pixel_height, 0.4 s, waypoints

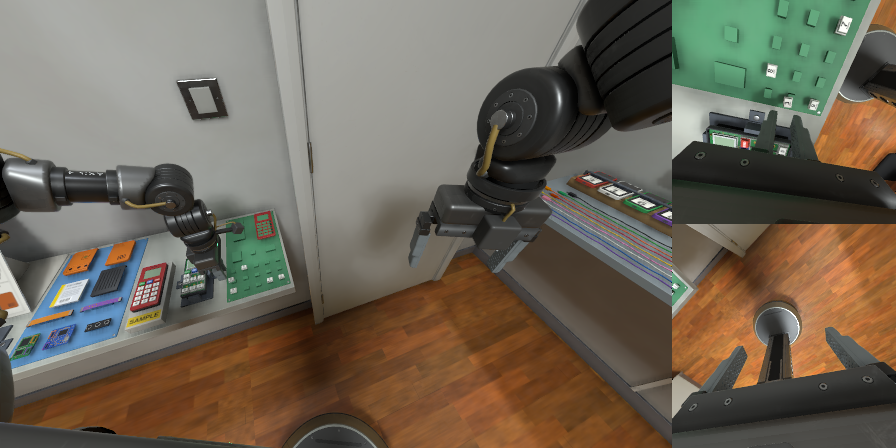R 180 274 208, 0 100 0, 100 0 -7, 110. L -327 540 369, -1 100 0, 35 0 -94, 20. Camera 594, 0 69 72, 100 0 0

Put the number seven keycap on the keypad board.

R453259320500500500500 L267274035500500499500
